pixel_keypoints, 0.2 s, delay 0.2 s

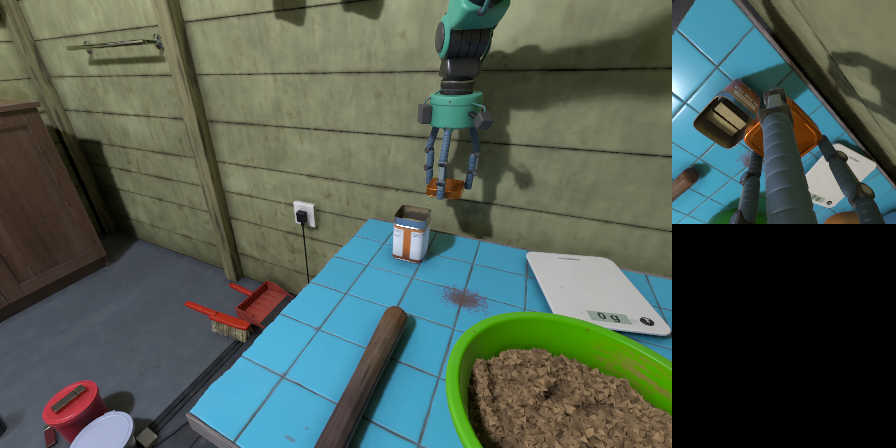R 251 -87 736, 6 88 48, 48 -44 76, 86. Camera 451, -5 -87 -48

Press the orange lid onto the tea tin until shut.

R604363511594452519603430504
